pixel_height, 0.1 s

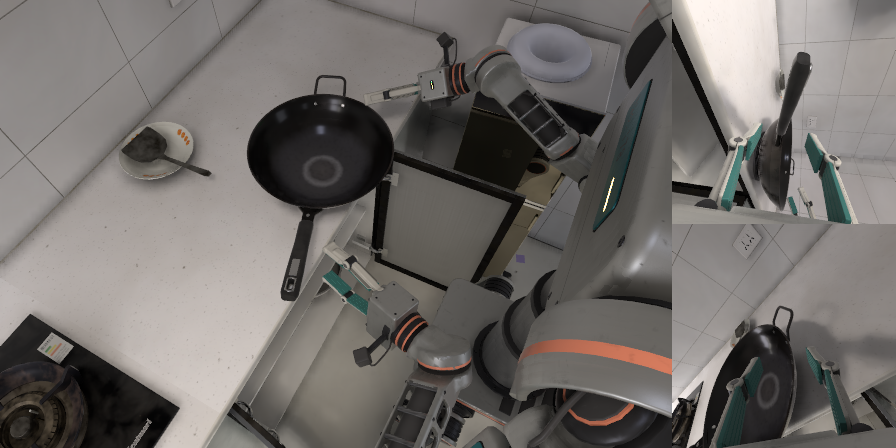R 80 779 809, -83 49 26, 53 53 66, 70. L -26 789 382, -67 16 72, 5 -96 26, 70. Camera 1333, -2 86 51, 100 3 0

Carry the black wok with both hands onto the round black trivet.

R392079599500500500500 L351278555500500500500
